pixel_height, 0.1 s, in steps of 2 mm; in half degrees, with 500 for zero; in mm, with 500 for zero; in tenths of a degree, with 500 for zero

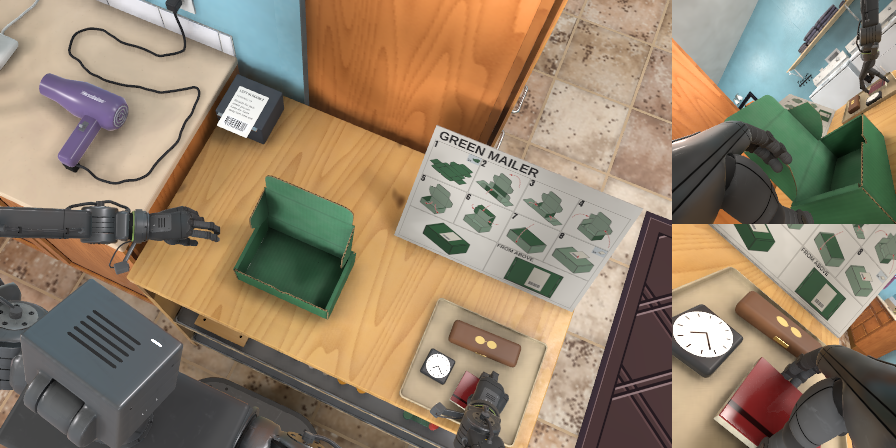R 312 1432 165, 0 100 0, 55 0 84, 64, tips 12 1 106, 20 77 106, 5 77 105, -8 34 48, -18 34 44. L -243 1296 455, 57 82 6, -82 57 -8, 46, tips 12 -10 105, 20 -68 105, 6 -69 106, -8 -34 55, -18 -33 50. Base. Camera 2230, 2 94 35, 100 -2 0

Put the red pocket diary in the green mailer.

R478392420500500500485t502541495i498477498m500481497r500501499l500501499 L203238467t500500500i500500501m500499500r500500500l500500500 B500500500
